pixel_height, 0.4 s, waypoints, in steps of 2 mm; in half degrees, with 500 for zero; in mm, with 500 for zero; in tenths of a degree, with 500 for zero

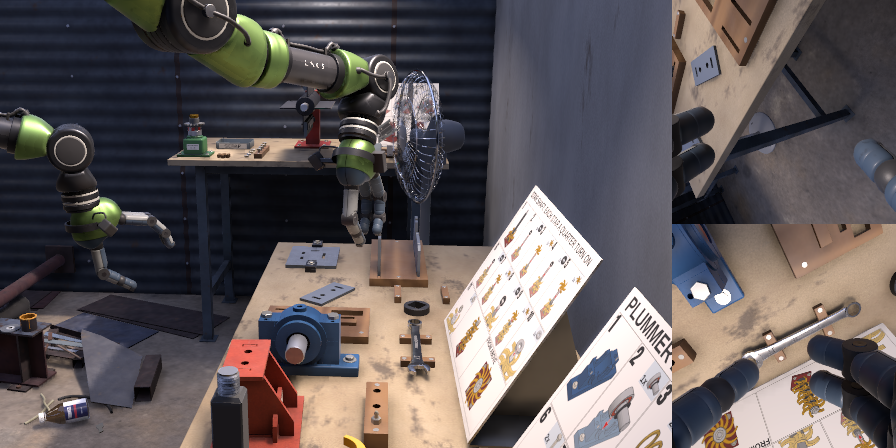R 47 328 1152, 12 99 12, 41 -16 90, 28, tips 0 -23 145, 12 22 147, -12 22 147. L -330 412 1251, 64 70 31, -61 71 -36, 80, tips 0 50 145, 12 -48 146, -12 -48 146. Base. Camera 1350, 0 27 96, 100 0 0

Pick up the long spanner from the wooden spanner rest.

R395211525483382493499t500500500i500500500m500500500 L146260469500500500501t500500500i500500500m500500500 B500500500
